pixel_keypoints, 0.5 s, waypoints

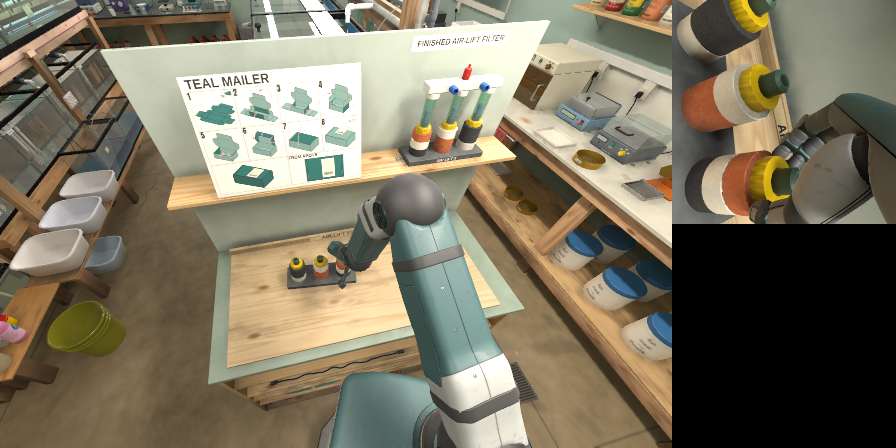R 26 123 952, 26 40 88, -70 -54 46, 39, tips 15 19 124, 21 74 125, 4 73 125. Base. Head 14 49. Camera 1808, 0 -65 -76

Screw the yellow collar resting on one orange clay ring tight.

R497533501510555504502544496t502524495i499485497m501491498 B500500500
